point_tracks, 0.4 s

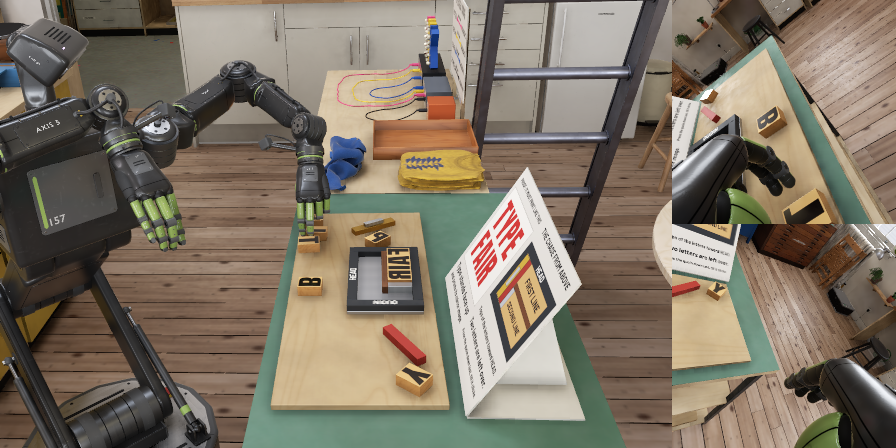R -302 7 1201, 3 88 47, 65 34 -68, 96, tips 15 -12 123, 21 106 124, 4 106 125, -13 107 122, -28 104 102. L -67 1 1598, 3 89 46, -5 -46 89, 40, tips 15 -19 124, 24 -74 126, 6 -75 126, -10 -40 66, -22 -39 60. Base. Camera 828, -3 -88 -47
0: (149.2, 162.8, 1.145)
1: (144.3, 215.7, 1.241)
2: (176.9, 238.8, 1.162)
3: (0.015, -0.012, 0.123)
4: (0.021, 0.106, 0.124)
5: (0.004, 0.106, 0.125)
6: (-0.013, 0.107, 0.122)
7: (-0.028, 0.104, 0.102)
10: (303.3, 175.8, 1.542)
11: (305.6, 217.7, 1.625)
12: (305.9, 229.8, 1.572)
13: (0.015, -0.019, 0.124)
14: (0.024, -0.074, 0.126)
15: (0.006, -0.075, 0.126)
16: (-0.010, -0.040, 0.066)
17: (-0.022, -0.039, 0.060)
base: (0.000, 0.000, 0.000)

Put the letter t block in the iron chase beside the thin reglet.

0: (149.3, 162.9, 1.145)
1: (144.4, 215.7, 1.241)
2: (176.9, 238.8, 1.162)
10: (302.5, 187.9, 1.551)
11: (304.8, 228.6, 1.634)
12: (305.0, 241.3, 1.581)
17: (-0.021, -0.039, 0.060)
